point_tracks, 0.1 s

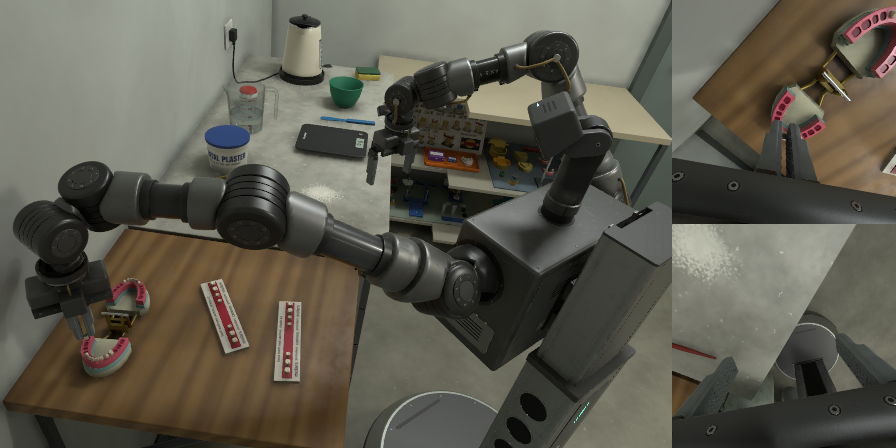R 134 -127 1249, -10 78 61, 81 -29 51, 110. L -420 175 827, -9 78 61, 87 -24 43, 7. Base. Camera 774, 10 -78 -61
0: (396.6, 129.6, 1.175)
1: (368.0, 178.9, 1.216)
2: (407.3, 166.4, 1.282)
10: (65.5, 276.2, 0.754)
11: (91.5, 325.4, 0.833)
12: (74.1, 330.6, 0.822)
base: (0.000, 0.000, 0.000)

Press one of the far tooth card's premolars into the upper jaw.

0: (397.0, 129.5, 1.175)
1: (368.4, 178.8, 1.215)
2: (407.6, 166.4, 1.281)
10: (60.7, 278.3, 0.750)
11: (85.9, 327.7, 0.829)
12: (70.1, 332.4, 0.819)
